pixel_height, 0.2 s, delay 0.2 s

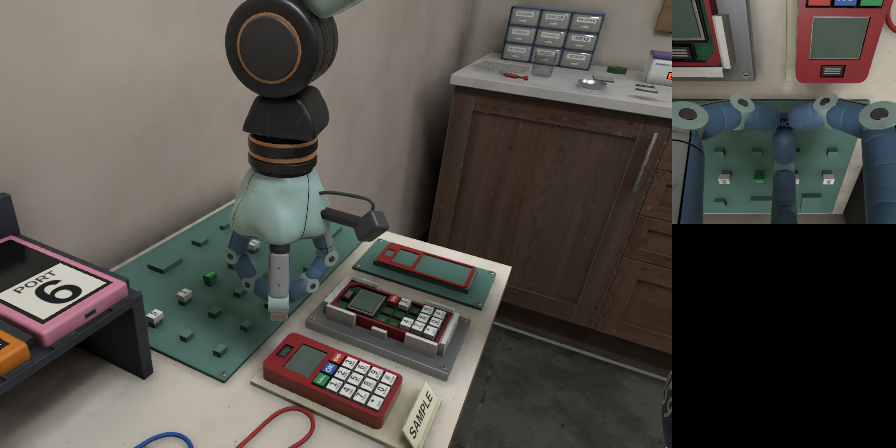R -38 307 408, 0 100 0, -83 0 -55, 9, tips 0 -12 133, 11 6 133, -11 7 133. Base. Camera 345, 3 46 89, 100 -6 0

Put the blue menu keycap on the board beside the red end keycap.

R365297037500500499491t500504497i494497496m506497496 B500500500
